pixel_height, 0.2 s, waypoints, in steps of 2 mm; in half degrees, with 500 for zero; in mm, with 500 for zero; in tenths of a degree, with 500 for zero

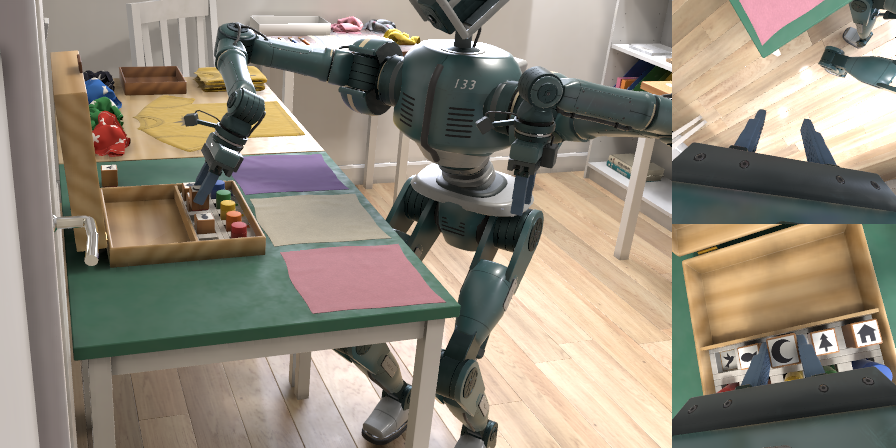R -243 691 1657, -44 89 -14, -30 0 95, 36. L 365 571 1416, 0 100 0, 42 0 91, 50. Base. Camera 1525, 2 41 91, 100 -6 0

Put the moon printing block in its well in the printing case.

R198199411500500500498 L521201477 B500500500
